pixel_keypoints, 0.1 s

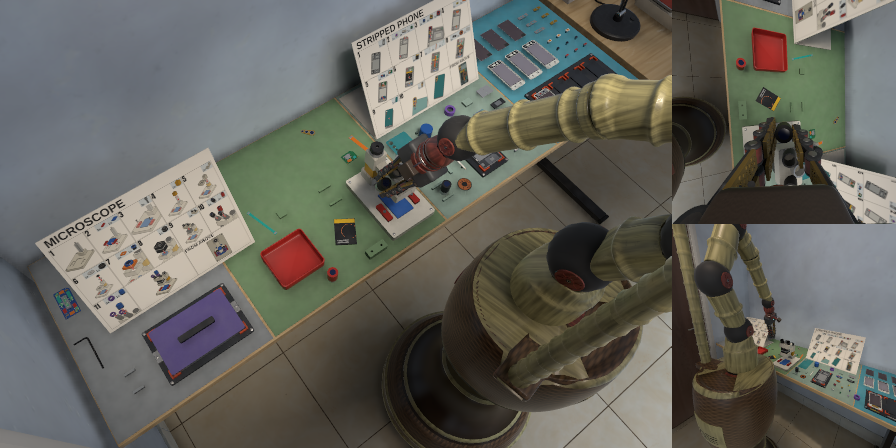R 116 -95 1206, -40 22 89, -53 -85 -2, 25. Base. Camera 2092, 3 -46 -89

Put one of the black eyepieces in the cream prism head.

R580409501554440500549428501 B500500500
